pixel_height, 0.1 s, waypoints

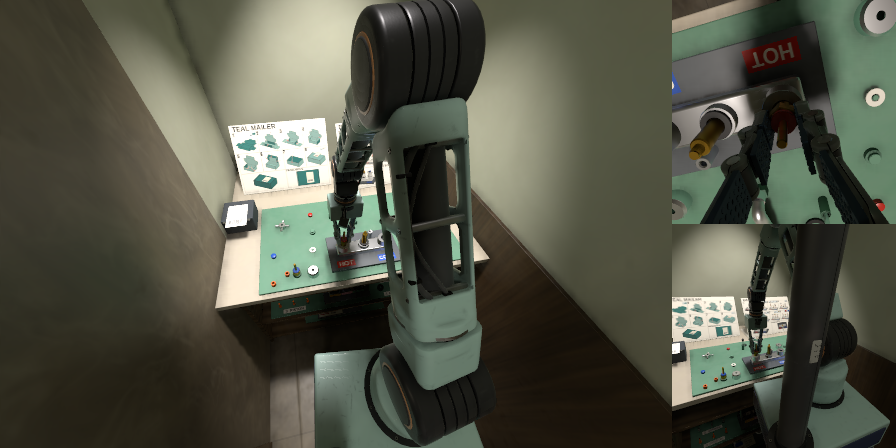R 26 606 468, 0 100 0, -98 0 -19, 23. Base. Camera 712, 0 75 66, 100 0 0

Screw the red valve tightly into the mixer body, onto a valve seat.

R343238098500500501488
